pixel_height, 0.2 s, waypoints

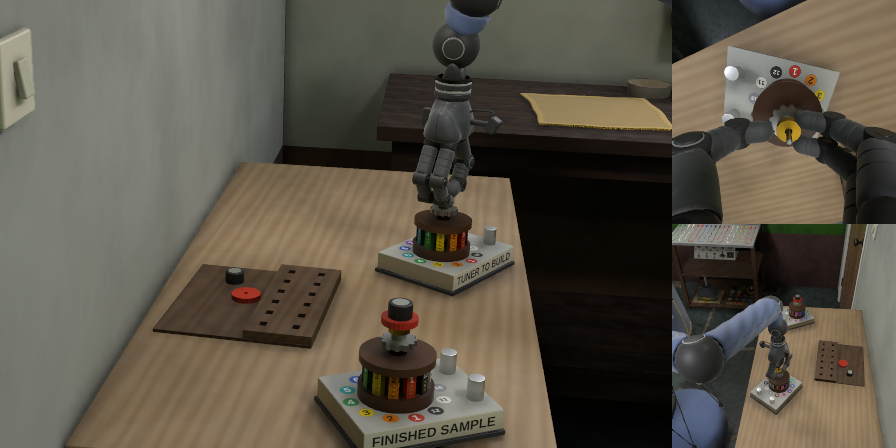R 206 588 1795, 0 100 0, -50 0 -87, 23, tips 0 -23 158, 15 23 161, -15 22 160. Base. Camera 718, 1 33 94, 100 -4 0

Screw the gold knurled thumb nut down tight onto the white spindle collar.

R444199131500453500499t500500500i500499500m500500500 B500500500
